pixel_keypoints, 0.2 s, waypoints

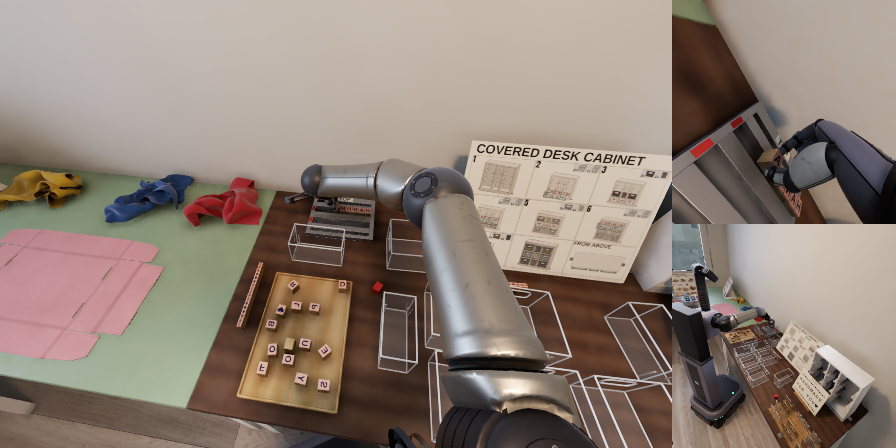R -2 -57 800, 23 63 74, 12 -77 62, 9, tips 14 24 104, 13 53 105, 5 37 53, -8 36 47. Base. Head -20 49. Camera 612, 0 -65 -76

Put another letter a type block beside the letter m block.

R490424506499476509500467502t501511497i502490497m500500500r500500500 B500500500 E501500
